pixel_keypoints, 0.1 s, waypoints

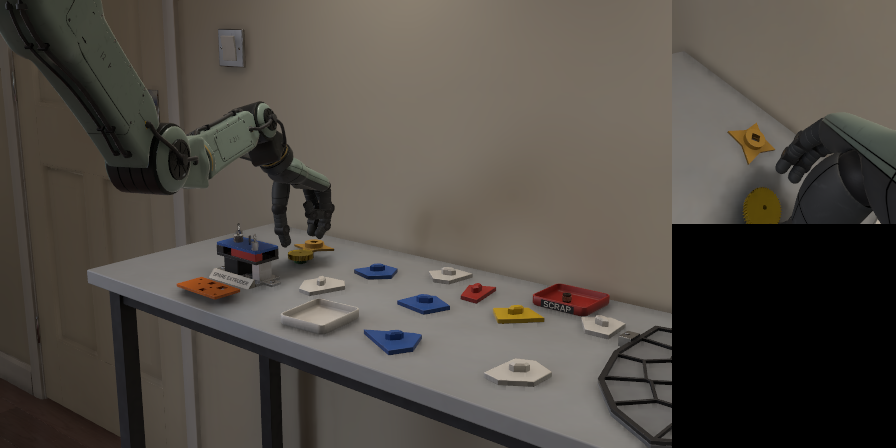R -68 17 1749, 4 96 26, 69 -22 69, 59, tips 19 17 149, 30 95 150, 8 95 150, -14 48 80. Camera 499, -1 -97 -24

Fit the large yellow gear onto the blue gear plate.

R461430501448528500480513503t500500500i500499500m500500500r500500500
